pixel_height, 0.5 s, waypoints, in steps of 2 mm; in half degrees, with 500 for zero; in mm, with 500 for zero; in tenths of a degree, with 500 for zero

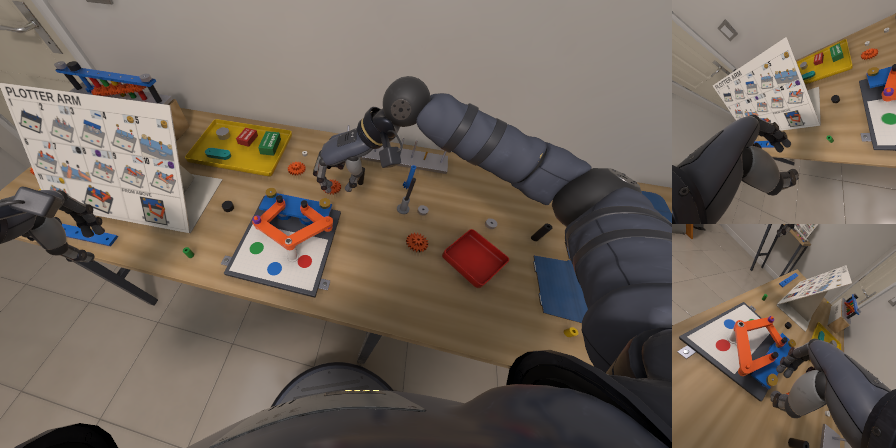R 6 445 401, 0 100 1, -99 0 13, 28, tips 15 26 124, 24 68 125, 7 68 126, -10 40 66, -21 39 59. L -393 374 218, 0 100 0, 31 0 -95, 34, tips 15 -22 125, 24 -71 126, 6 -72 126, -10 -41 66, -21 -39 59. Base. Camera 1393, 0 83 56, 100 0 0

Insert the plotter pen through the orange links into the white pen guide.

R416169476499543500501t500500500m500501500r500500500l500500499 L087241510500500500501t500500500i500500500r500500499l499500500 B500500500
